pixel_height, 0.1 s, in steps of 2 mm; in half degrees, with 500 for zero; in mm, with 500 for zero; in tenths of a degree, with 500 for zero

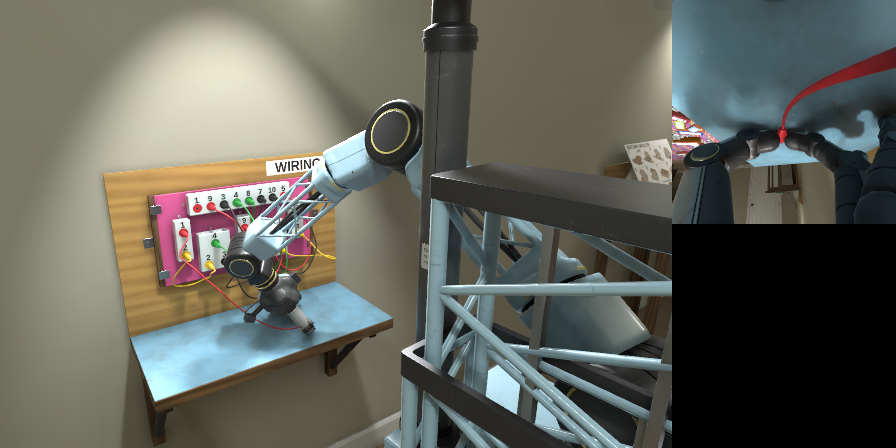R -88 593 1063, 45 83 34, -47 -10 87, 4, tips 0 -17 158, 30 120 160, 0 11 160, -30 107 170. Base. Camera 1342, 0 29 96, 100 1 0

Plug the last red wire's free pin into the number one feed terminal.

R305324373499500499496t500516491i500493506m500476484r500492505 B500500500
